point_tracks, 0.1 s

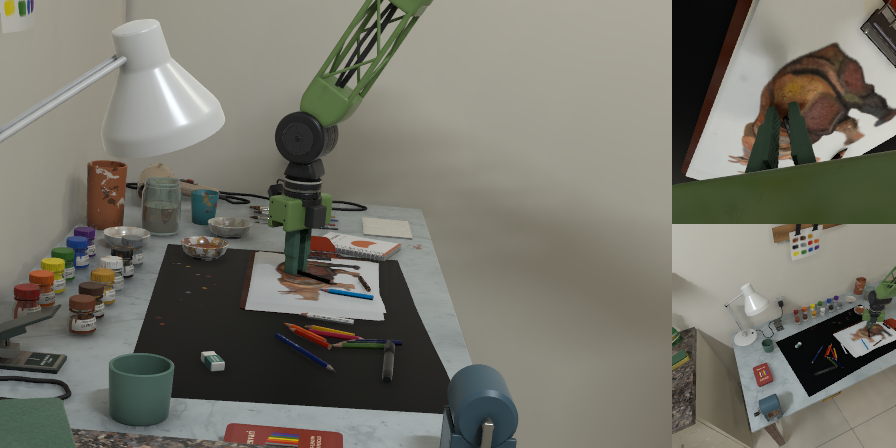R -70 87 1917, -9 97 23, 64 -12 76, 14. Base. Camera 530, 9 -97 -23
0: (299.9, 205.6, 1.890)
1: (287.4, 275.3, 1.905)
2: (300.5, 272.4, 1.930)
base: (0.000, 0.000, 0.000)

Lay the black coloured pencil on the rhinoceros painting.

0: (300.7, 198.8, 1.888)
1: (288.1, 268.7, 1.902)
2: (301.3, 265.8, 1.928)
